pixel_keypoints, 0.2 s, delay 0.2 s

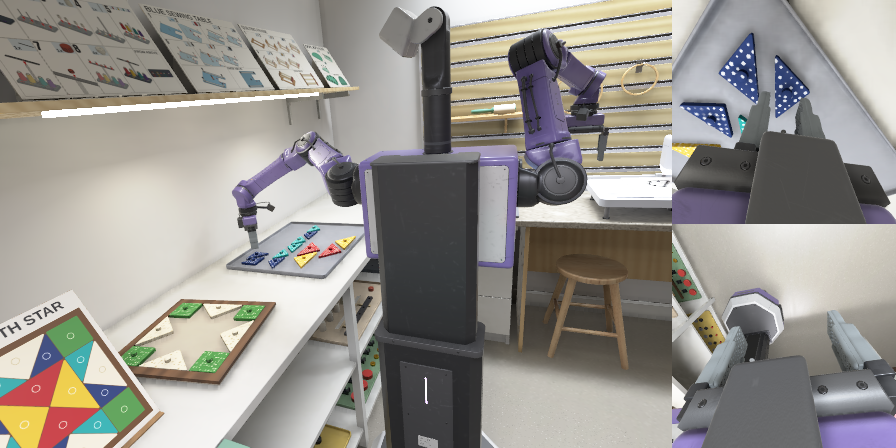R 730 -201 1113, 11 94 32, 91 3 -41, 94. L -320 79 1458, 11 94 31, -22 -29 93, 32. Base. Camera 564, -11 -94 -32

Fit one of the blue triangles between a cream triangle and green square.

R745337500 L413486502418525502418532503 B500500500
